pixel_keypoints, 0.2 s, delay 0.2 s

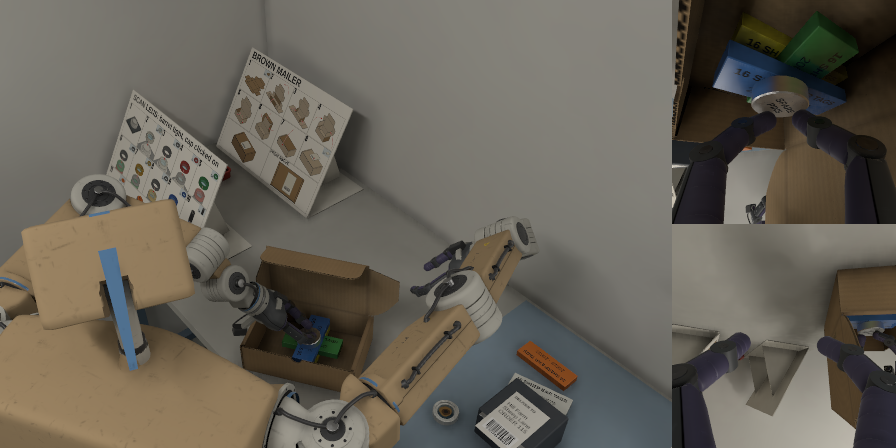R 177 108 1473, -63 33 70, -45 58 -68, 55, tips 0 -36 146, 0 36 146. L -55 212 1458, 61 45 65, -32 -61 72, 12, tips 0 15 146, 0 -14 146. Base. Camera 1983, 0 -76 -65

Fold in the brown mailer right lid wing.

R629552500592560501578598498t500500500i500500500 L432630506468652507474672504t500500500i500500500 B500500500
